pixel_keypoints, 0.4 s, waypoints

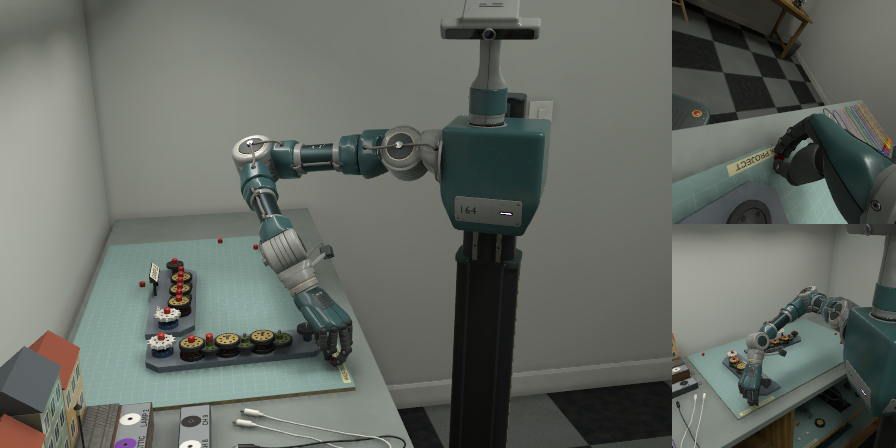R -5 254 1363, 1 95 32, 76 20 -61, 7, tips 15 35 124, 23 57 126, 7 58 125, -9 40 63, -21 40 56. Base. Camera 702, -1 -95 -32

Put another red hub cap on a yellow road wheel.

R482579492480663491487668493t501503499i500499500m500498499r500500500l500500500 B500500500
